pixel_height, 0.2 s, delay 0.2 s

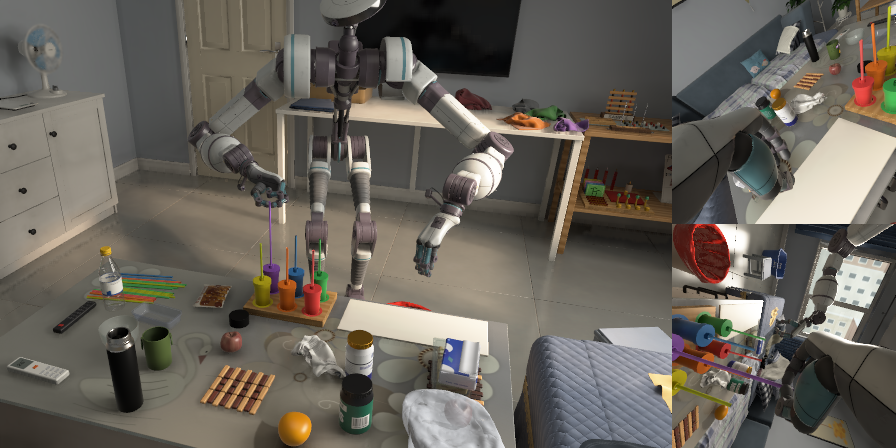R -193 629 1527, 6 35 -94, 100 -3 5, 0, tips 25 48 133, 27 68 135, 9 55 83. L 297 747 1366, 0 100 0, 60 0 80, 21, tips 21 -37 153, 30 -79 155, 6 -79 155. Camera 967, 1 41 91, 100 -3 0

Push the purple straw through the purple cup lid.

R269207331t500502499i500498499m500500500 L426266219500500500501t500500500i500500500m500500500
